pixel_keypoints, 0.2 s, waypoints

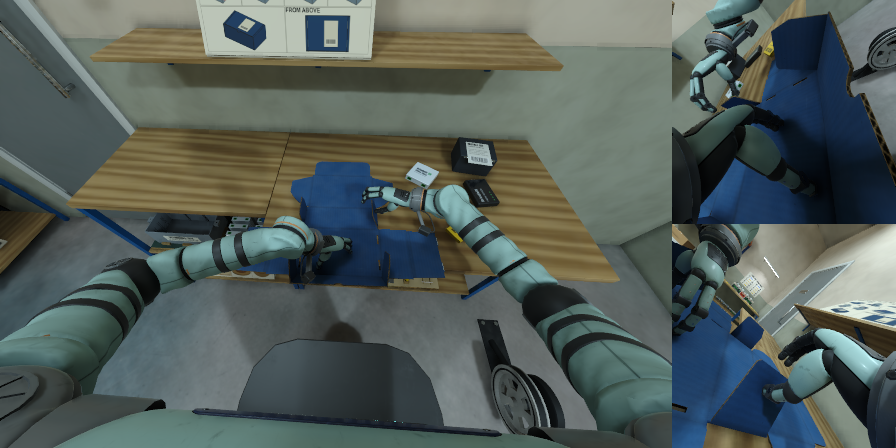R 103 -55 656, -57 26 78, -74 -57 -35, 40, tips 13 13 104, 17 66 105, 3 65 105. L -5 95 624, 2 56 83, -86 43 -27, 81, tips 13 10 103, 18 -89 104, 3 -90 105. Base. Head 3 49. Camera 1364, -1 -56 -83

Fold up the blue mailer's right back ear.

R558453520532482514521466519t501502501i500500500m500500500 L496516502482562502513537502t500500500i500500500m500500500 B500500500
